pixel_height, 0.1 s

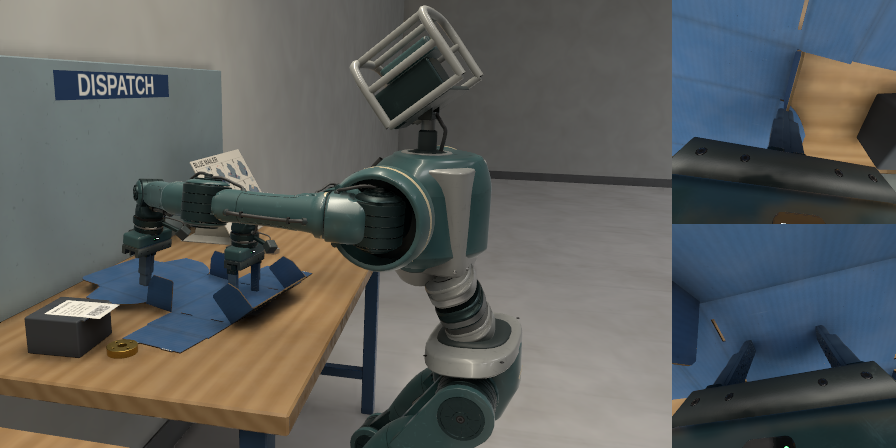R -213 500 1389, -1 100 0, -40 0 -92, 85. L -430 447 1311, -13 99 6, -42 0 -91, 0. Base. Camera 515, 0 23 97, 100 -2 0

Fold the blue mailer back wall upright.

R245296001499499500500 L154273085501500503500 B500500500
